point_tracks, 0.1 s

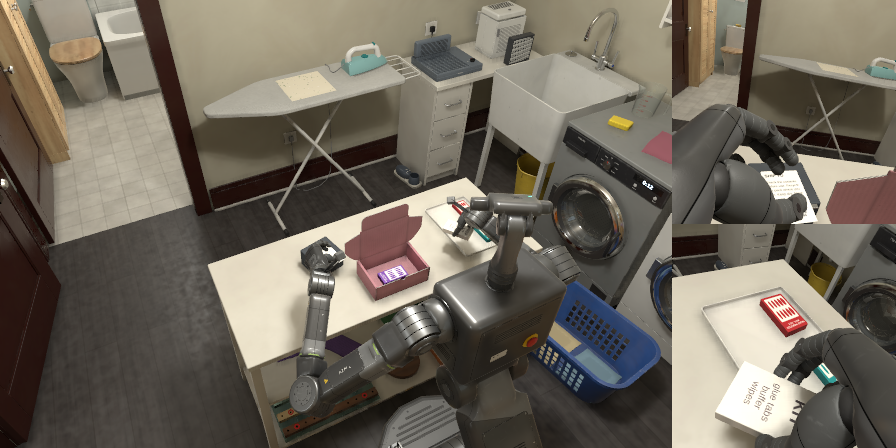R 451 14 1846, -27 58 77, 50 -60 62, 50, tips 15 13 125, 24 78 125, 6 78 125, -10 42 57, -22 41 52. L -17 91 1644, 46 -5 89, 69 65 -32, 25, tips 15 -27 124, 24 -67 125, 6 -66 125, -10 -40 66, -21 -39 59. Base. Camera 2209, -2 -73 -68
0: (473.2, 207.3, 1.754)
1: (454.1, 232.7, 1.824)
2: (460.7, 221.1, 1.868)
3: (0.015, 0.013, 0.125)
4: (0.024, 0.078, 0.125)
5: (0.006, 0.078, 0.125)
6: (-0.010, 0.042, 0.057)
7: (-0.022, 0.041, 0.052)
10: (311.5, 254.6, 1.538)
11: (334.5, 255.3, 1.637)
12: (325.2, 246.2, 1.651)
13: (0.015, -0.027, 0.124)
14: (0.024, -0.067, 0.125)
15: (0.006, -0.066, 0.125)
16: (-0.010, -0.040, 0.066)
17: (-0.021, -0.039, 0.059)
base: (0.000, 0.000, 0.000)

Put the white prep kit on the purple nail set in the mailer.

0: (463.8, 210.2, 1.740)
1: (446.5, 236.1, 1.809)
2: (449.2, 226.0, 1.847)
3: (0.016, 0.026, 0.123)
4: (0.023, 0.072, 0.125)
5: (0.006, 0.071, 0.124)
6: (-0.011, 0.042, 0.056)
7: (-0.022, 0.042, 0.051)
10: (311.5, 254.5, 1.538)
11: (334.5, 255.2, 1.637)
12: (325.2, 246.1, 1.652)
13: (0.015, -0.027, 0.125)
14: (0.024, -0.067, 0.126)
17: (-0.021, -0.039, 0.060)
